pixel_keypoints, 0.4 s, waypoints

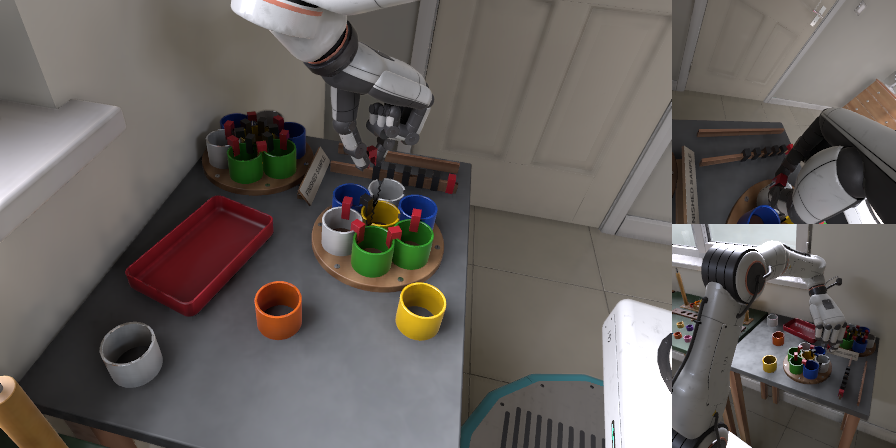R 53 -102 696, 1 72 69, 84 -38 38, 1, tips 21 51 176, 23 81 177, 9 64 89, -14 60 80, -31 59 72. Base. Camera 493, 5 -74 -67

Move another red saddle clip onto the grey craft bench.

R536273577529382570534375571t502520493i504480493m500500500r499500500l501500500 B500500500
